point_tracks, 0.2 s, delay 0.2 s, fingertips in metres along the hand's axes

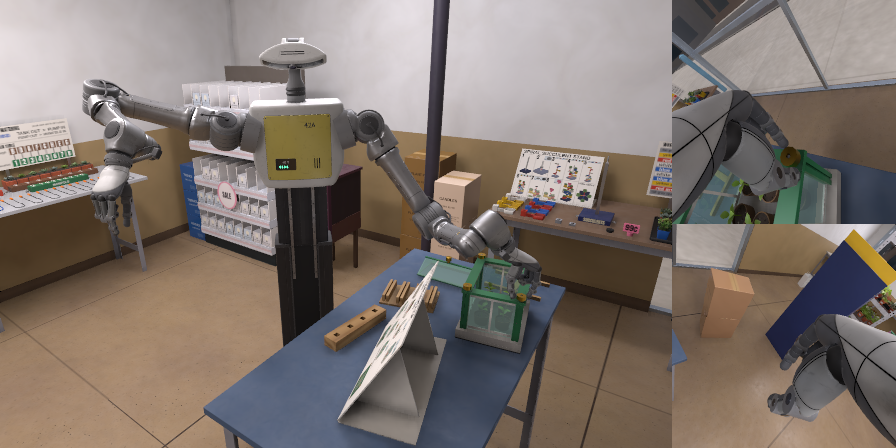R -538 4 1131, 2 93 37, -12 37 -92, 21, tips 14 24 134, 17 77 136, 7 47 80, -11 43 71. L 524 197 1274, 3 93 37, -99 7 -10, 17, tips 15 -27 134, 16 -74 136, 7 -47 80, -11 -44 71. Base. Camera 851, -2 -93 -37
0: (110.7, 178.4, 1.087)
1: (124.9, 221.7, 1.150)
2: (115.6, 227.8, 1.112)
3 thumb: (0.014, 0.024, 0.134)
4 index: (0.017, 0.077, 0.136)
5 middle: (0.007, 0.047, 0.080)
6 ring: (-0.011, 0.043, 0.071)
10: (526.3, 254.4, 1.229)
11: (514.3, 293.2, 1.272)
12: (526.9, 292.1, 1.276)
13 thumb: (0.015, -0.027, 0.134)
14 index: (0.016, -0.074, 0.136)
15 middle: (0.007, -0.047, 0.080)
16 ring: (-0.011, -0.044, 0.071)
base: (0.000, 0.000, 0.000)

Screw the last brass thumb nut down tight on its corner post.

0: (110.6, 178.4, 1.087)
1: (124.9, 221.7, 1.150)
2: (115.6, 227.7, 1.112)
4 index: (0.016, 0.077, 0.135)
10: (526.1, 255.6, 1.231)
11: (515.5, 294.2, 1.274)
12: (525.5, 293.3, 1.277)
13 thumb: (0.016, -0.032, 0.134)
14 index: (0.016, -0.068, 0.136)
